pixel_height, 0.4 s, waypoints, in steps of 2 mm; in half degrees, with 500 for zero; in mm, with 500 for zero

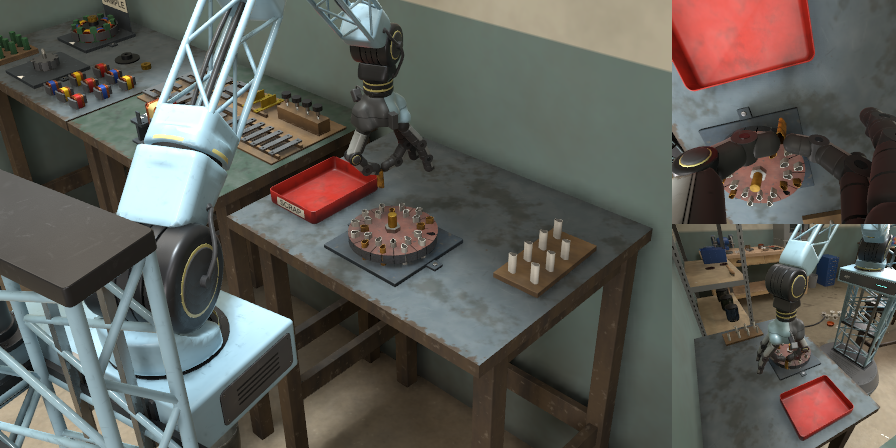R 37 887 1562, 0 100 -1, 90 0 44, 3, tips 0 -17 159, 30 95 176, 0 10 161, -30 96 176. Camera 1814, -4 54 84, 100 7 0

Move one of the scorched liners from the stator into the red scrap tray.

R355154460501535500497t500524482i500500500m500466469r500500500
